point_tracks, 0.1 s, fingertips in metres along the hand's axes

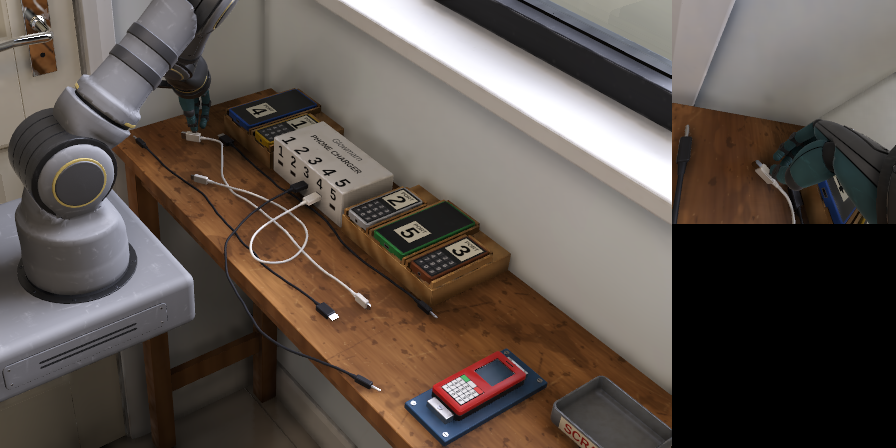R -241 -171 1646, -5 80 60, 19 -58 79, 5, tips 13 33 103, 18 51 105, 4 51 105. Base. Camera 1689, 5 -80 -60
0: (191.8, 60.9, 1.573)
1: (192.5, 127.4, 1.636)
2: (196.9, 120.0, 1.656)
3 thumb: (0.013, 0.033, 0.103)
4 index: (0.018, 0.051, 0.105)
5 middle: (0.004, 0.051, 0.105)
base: (0.000, 0.000, 0.000)

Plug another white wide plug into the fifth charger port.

0: (190.9, 65.5, 1.573)
1: (190.9, 133.1, 1.631)
2: (196.8, 123.3, 1.658)
3 thumb: (0.013, 0.024, 0.105)
5 middle: (0.004, 0.051, 0.106)
